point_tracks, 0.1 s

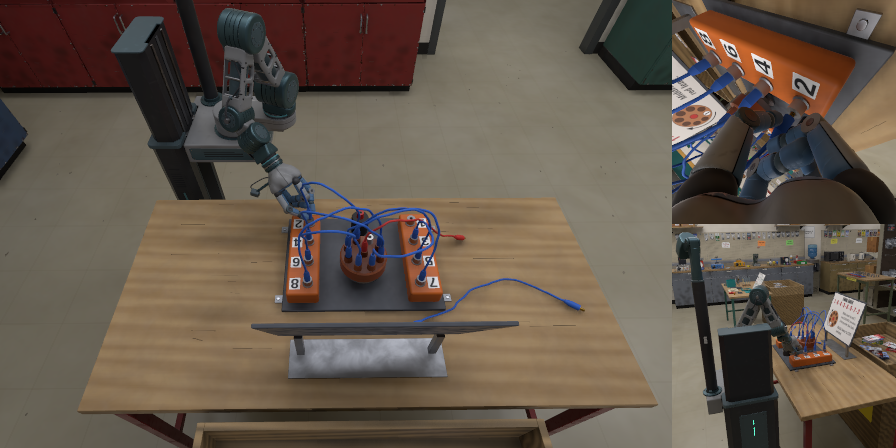R -86 -37 1142, 57 79 21, 60 -58 55, 11, tips 0 -15 159, -15 0 129, 0 14 157, 23 0 97. Base. Camera 990, 0 -62 -78
0: (282.4, 177.7, 1.117)
1: (303.1, 213.4, 1.134)
2: (309.7, 207.7, 1.151)
3: (0.000, -0.015, 0.159)
4: (-0.015, 0.000, 0.129)
5: (0.000, 0.014, 0.157)
6: (0.023, 0.000, 0.097)
base: (0.000, 0.000, 0.000)

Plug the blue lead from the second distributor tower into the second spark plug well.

0: (282.5, 178.1, 1.119)
1: (304.2, 212.7, 1.139)
2: (308.5, 209.0, 1.150)
3: (0.000, 0.001, 0.151)
4: (-0.017, 0.000, 0.127)
5: (0.000, -0.006, 0.146)
6: (0.023, 0.000, 0.099)
